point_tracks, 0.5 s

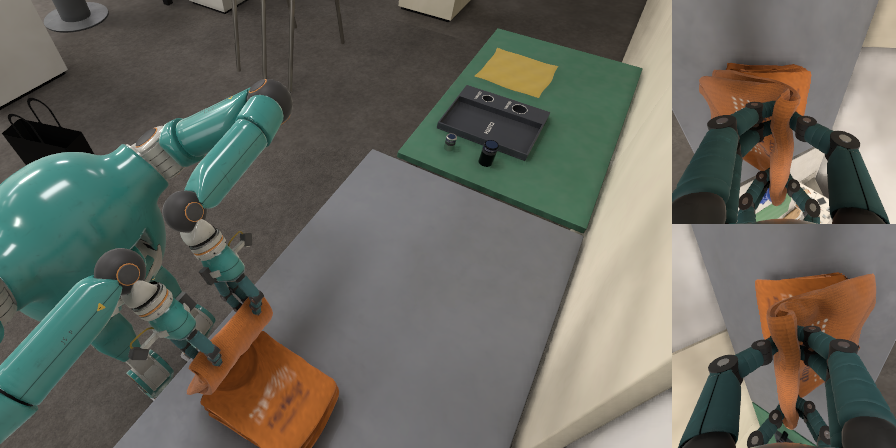R -222 244 788, 46 73 51, -71 -3 70, 2, tips 0 -9 143, 12 10 145, -12 11 145. L -162 165 849, 41 79 45, 73 2 -69, 2, tips 0 9 142, 12 -11 145, -12 -11 144. Base. Camera 1000, 0 -63 -78
0: (168.5, 316.6, 0.727)
1: (215.3, 359.2, 0.780)
2: (209.0, 356.1, 0.796)
3: (0.000, -0.009, 0.143)
4: (0.012, 0.010, 0.145)
5: (-0.012, 0.011, 0.145)
10: (219.5, 260.9, 0.795)
11: (255.4, 308.2, 0.841)
12: (248.5, 306.5, 0.857)
13: (0.000, 0.009, 0.142)
14: (0.012, -0.011, 0.145)
15: (-0.012, -0.011, 0.144)
base: (0.000, 0.000, 0.000)

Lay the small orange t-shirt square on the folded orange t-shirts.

0: (184.3, 332.3, 0.725)
1: (226.5, 372.6, 0.786)
2: (220.3, 368.9, 0.799)
3: (0.000, 0.011, 0.131)
4: (0.012, -0.007, 0.138)
5: (-0.012, -0.006, 0.138)
10: (234.7, 275.8, 0.792)
11: (265.9, 322.0, 0.846)
12: (259.3, 319.6, 0.859)
13: (0.000, -0.011, 0.131)
14: (0.012, 0.006, 0.137)
15: (-0.012, 0.005, 0.137)
